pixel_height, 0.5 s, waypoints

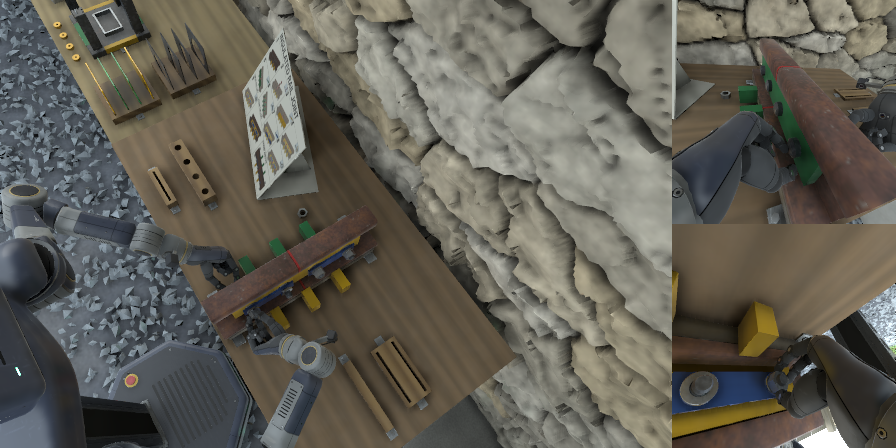R -129 1201 258, -61 10 79, -37 84 -39, 14, tips 9 32 123, 26 63 125, 2 60 124, -9 40 58, -21 40 52. L -205 1196 342, 40 71 -58, -83 1 -56, 9, tips 15 -30 124, 15 -64 126, 6 -43 74, -10 -40 66, -21 -39 60. Base. Camera 1286, 6 91 40, 100 -7 0

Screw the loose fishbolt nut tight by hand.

R256315084480500530486t515538480i494478490m503487495r499501499l500500499 L229283089500500500501t500500500i500500500m500500500r500500500l500501499 B500500500
